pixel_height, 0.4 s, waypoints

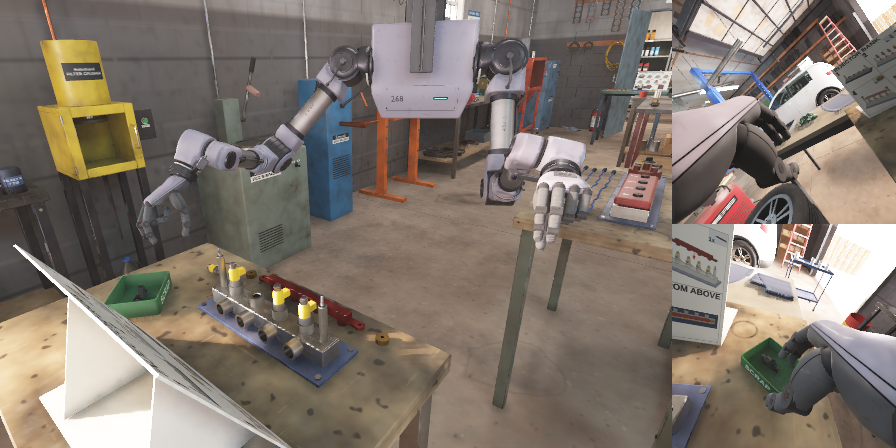R -399 355 819, 13 95 -27, -86 -2 -51, 54, tips 15 12 124, 24 81 125, 5 81 125, -11 40 66, -27 37 59. L 329 270 568, -28 79 -55, 36 62 70, 36, tips 15 -22 124, 23 -72 125, 5 -72 125, -11 -40 66, -27 -37 59. Base. Camera 495, -1 38 92, 100 3 0

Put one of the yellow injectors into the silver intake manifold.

R205208177510463505501t500500500i500500500r500500500l500500500 L541237225500500500499t500500500i500500500m500500500r500500499l500500500 B500500500
